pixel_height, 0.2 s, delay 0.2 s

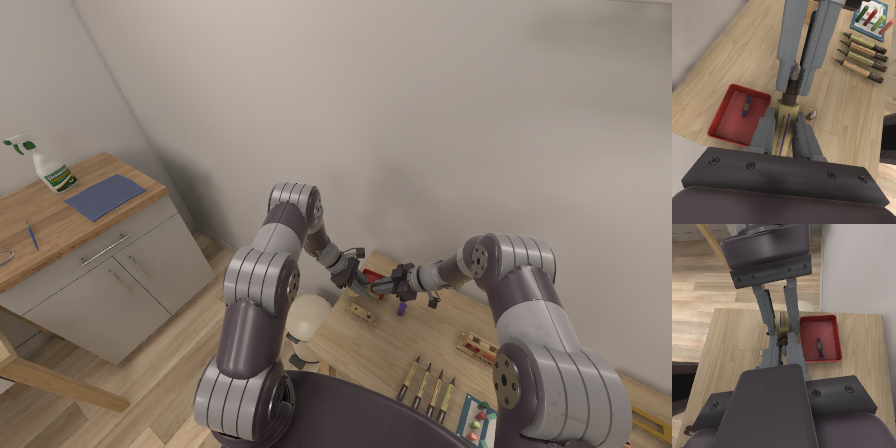R 131 727 423, -67 70 24, 33 0 94, 12. L 92 763 436, 65 72 -24, -33 -1 -94, 27. Base. Camera 845, 0 73 69, 100 0 0

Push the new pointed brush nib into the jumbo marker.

R378286116500500500488 L365288085500500499473 B500500500
